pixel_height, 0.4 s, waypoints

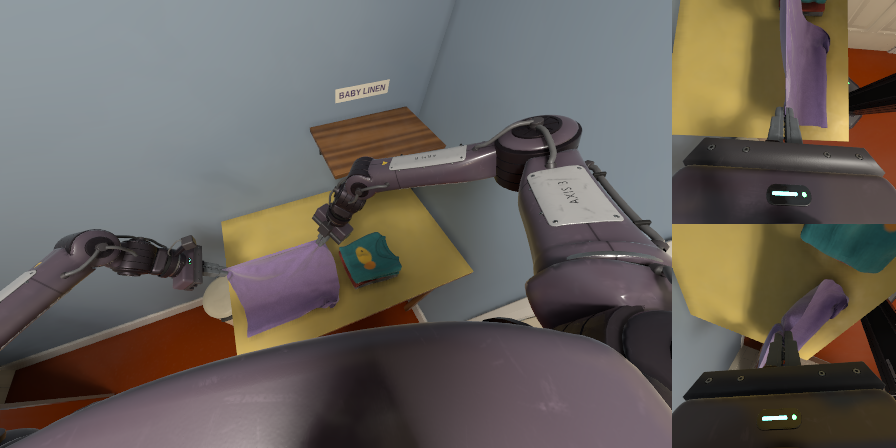R -47 621 345, -40 91 -10, 71 24 -66, 2. L -331 624 245, 52 84 18, 33 -1 -94, 2. Base. Camera 840, 0 83 55, 100 0 0

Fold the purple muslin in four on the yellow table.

R322241260499500505498 L215273259502500494498 B500500500
